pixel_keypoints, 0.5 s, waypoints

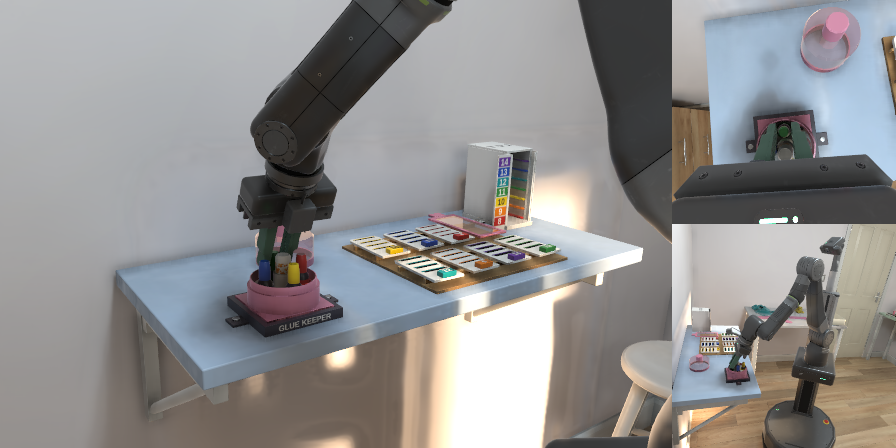R -81 44 816, -22 78 58, 86 -13 50, 20. Camera 333, 1 -96 -27

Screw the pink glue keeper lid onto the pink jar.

R453386488423506489452501489
